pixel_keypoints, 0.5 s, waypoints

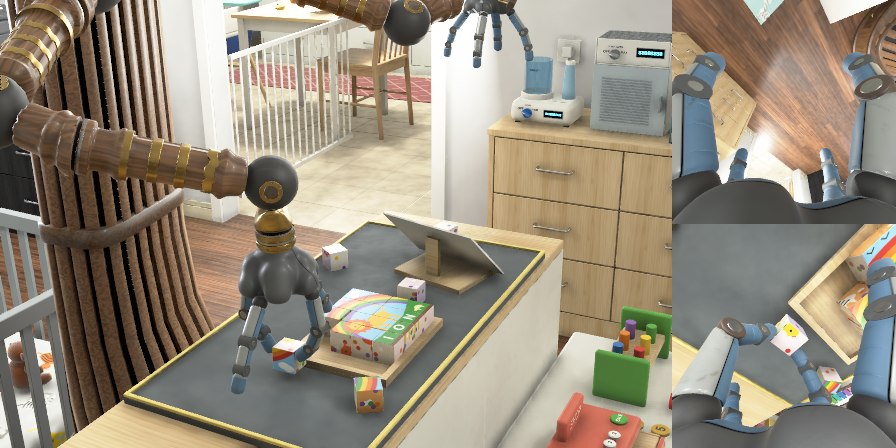R -81 196 1485, 5 91 41, 87 15 -46, 36, tips 0 -28 179, 132 0 168, 0 28 179, -132 0 168. L 403 -453 2463, 4 93 37, -39 36 -85, 195, tips 0 110 179, 110 0 179, 0 -110 179, -110 0 179. Base. Camera 801, -4 -93 -37

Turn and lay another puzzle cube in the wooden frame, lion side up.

R452574515447669512468676517t500503498i500500500m500495497r500500500 L651176500639257500659232500 B500500500
